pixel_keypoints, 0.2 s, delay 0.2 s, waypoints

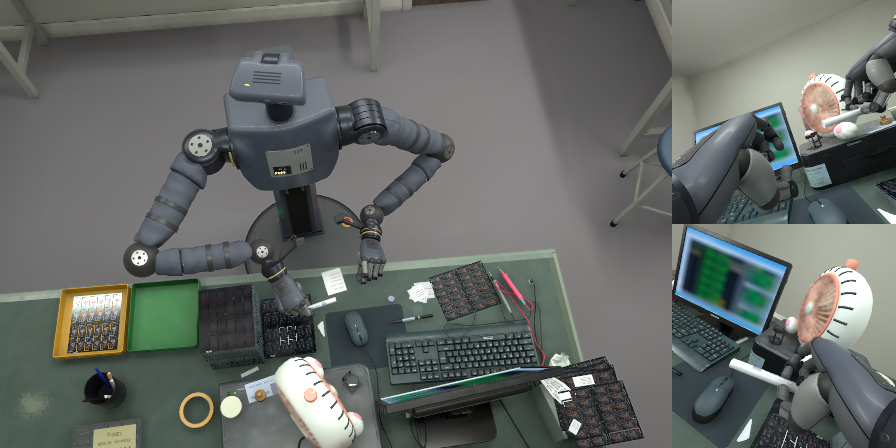R -72 242 1658, 45 56 69, 27 65 -71, 2, tips 18 34 106, 19 57 108, 6 45 63, -10 43 56, -22 42 51. L 71 175 1712, -20 98 8, -15 -11 98, 12, tips 17 -28 107, 18 -66 108, 6 -43 74, -10 -41 66, -21 -39 59. Base. Camera 2531, -3 -44 -90

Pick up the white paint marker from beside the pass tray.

R485586527504615523505619527t501507497i501493496m500500501r500500500l501500500 L532529500522587502524590497t500499501i500501500m501500501r500500500l500500499 B500500500
